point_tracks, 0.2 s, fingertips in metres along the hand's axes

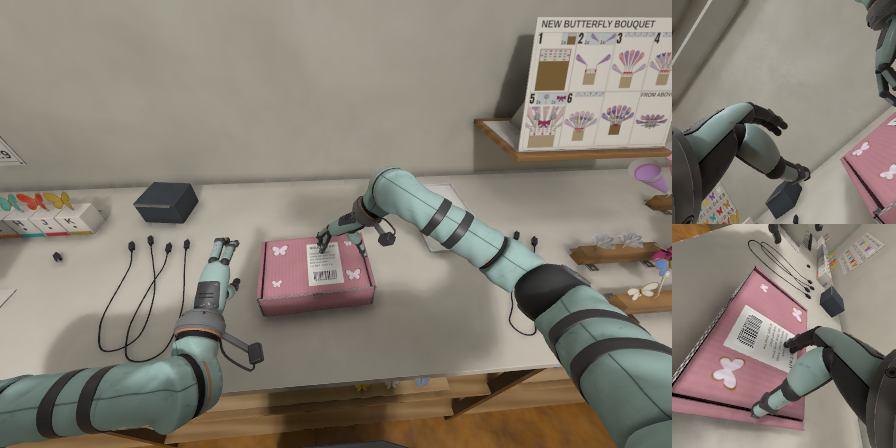R 15 63 591, 6 72 69, -98 -11 19, 81, tips 13 -11 103, 18 89 104, 3 90 105. L -188 73 471, -6 -18 98, 2 98 18, 60, tips 12 -3 105, 18 -76 106, 3 -75 105. Base. Camera 1369, 1 -71 -70
0: (339.1, 211.1, 0.508)
1: (363.3, 252.9, 0.581)
2: (320.7, 247.4, 0.601)
3 thumb: (0.013, -0.011, 0.103)
4 index: (0.018, 0.089, 0.104)
5 middle: (0.003, 0.090, 0.105)
10: (204.1, 291.7, 0.353)
11: (235.3, 283.2, 0.478)
12: (231.1, 241.5, 0.463)
13 thumb: (0.012, -0.003, 0.105)
14 index: (0.018, -0.076, 0.106)
15 middle: (0.003, -0.075, 0.105)
base: (0.000, 0.000, 0.000)

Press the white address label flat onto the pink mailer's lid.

0: (338.5, 212.0, 0.510)
1: (363.0, 253.6, 0.582)
2: (320.6, 248.4, 0.602)
3 thumb: (0.013, -0.011, 0.104)
5 middle: (0.004, 0.088, 0.105)
10: (185.8, 290.7, 0.348)
11: (222.6, 282.3, 0.473)
12: (218.3, 240.2, 0.459)
13 thumb: (0.012, -0.003, 0.104)
